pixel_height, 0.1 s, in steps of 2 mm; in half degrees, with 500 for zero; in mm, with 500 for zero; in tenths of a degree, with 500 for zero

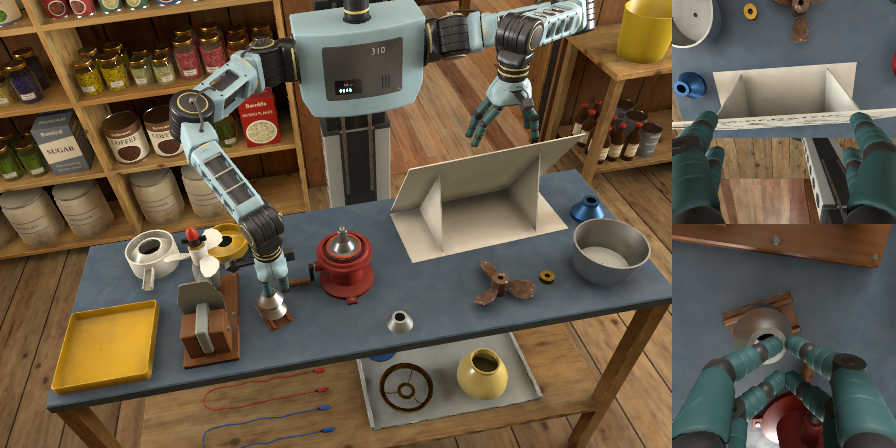R -204 884 748, -4 99 16, -25 -16 95, 0, tips 18 -8 130, 19 8 131, -19 6 130, -19 -5 130. L 315 652 954, 0 100 0, -99 0 -14, 112, tips 19 66 131, 19 -66 131, -19 -66 131, -19 66 131. Base. Camera 1783, -5 68 73, 100 8 0

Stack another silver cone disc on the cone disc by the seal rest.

R275285448507500503499t500506498i500489495m500490495r500510495 B500500500
